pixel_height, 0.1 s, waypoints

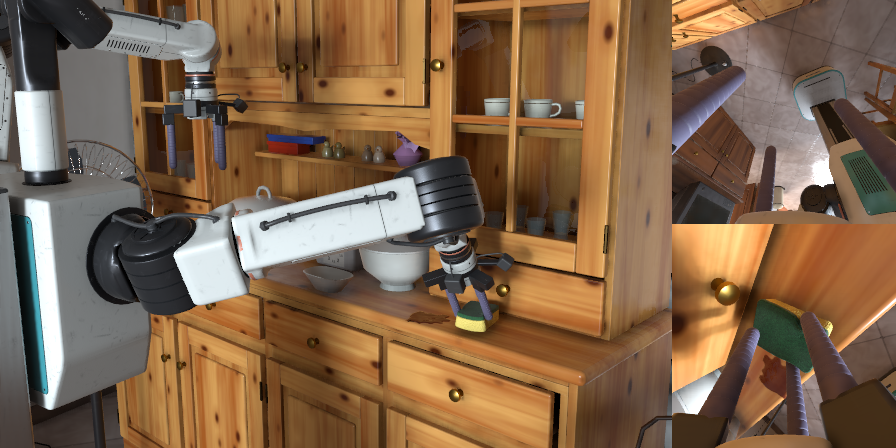R 279 490 1464, 33 85 42, 55 19 -81, 58. L -285 197 1592, 0 100 0, 68 0 -73, 116. Camera 536, 0 21 98, 100 2 0

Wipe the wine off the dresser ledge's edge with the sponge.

R454308034500499500499 L204161340500499500500
